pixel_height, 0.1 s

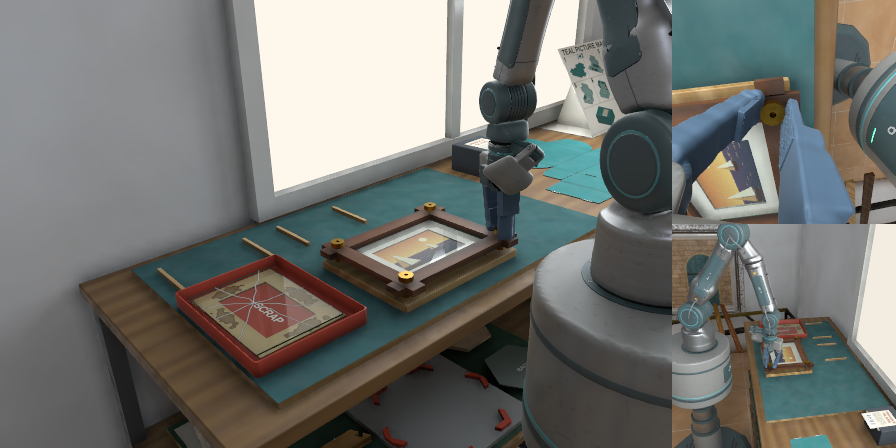R 292 486 1022, 2 100 -6, 27 -6 -96, 23. Base. Camera 557, -2 40 91, 100 6 0

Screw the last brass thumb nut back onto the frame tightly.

R500231071500559500491 B500500500
